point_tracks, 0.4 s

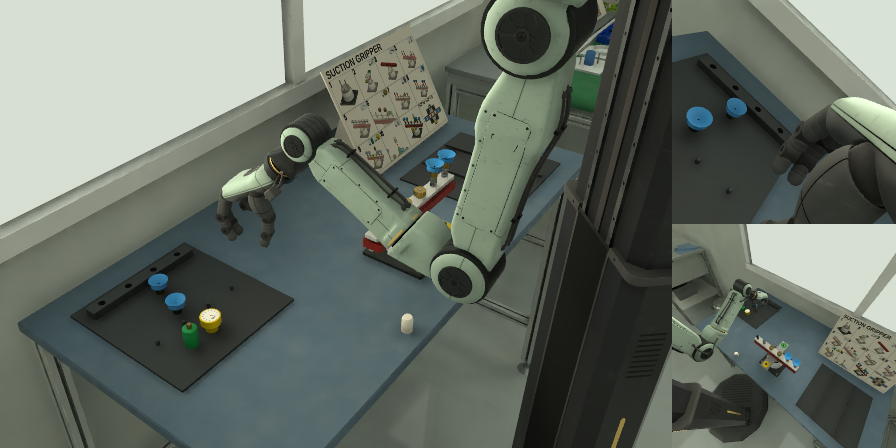R -167 20 1325, 1 81 58, -89 -26 37, 46, tips 19 23 149, 30 89 150, 8 89 149, -13 49 79. Base. Camera 916, -1 -82 -57
0: (243.1, 180.6, 1.255)
1: (263.0, 237.9, 1.313)
2: (234.0, 228.8, 1.338)
3: (0.019, 0.023, 0.149)
4: (0.030, 0.089, 0.150)
5: (0.008, 0.089, 0.149)
6: (-0.013, 0.049, 0.079)
base: (0.000, 0.000, 0.000)

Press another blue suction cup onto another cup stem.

0: (191.0, 204.1, 1.232)
1: (214.4, 260.8, 1.291)
2: (183.6, 253.2, 1.311)
6: (-0.013, 0.049, 0.080)
